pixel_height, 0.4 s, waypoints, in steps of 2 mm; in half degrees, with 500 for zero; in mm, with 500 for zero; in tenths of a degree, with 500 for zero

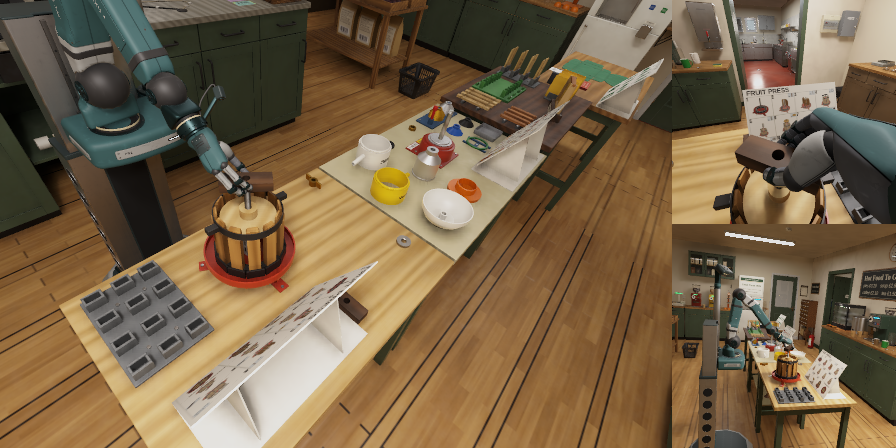R -141 512 612, 62 77 15, 23 1 -97, 35, tips 17 21 124, 21 71 125, 4 71 125. Base. Camera 1585, 10 71 70, 99 -13 0

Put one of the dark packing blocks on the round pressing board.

R245187524493485519485t500514497i499489497m500494498
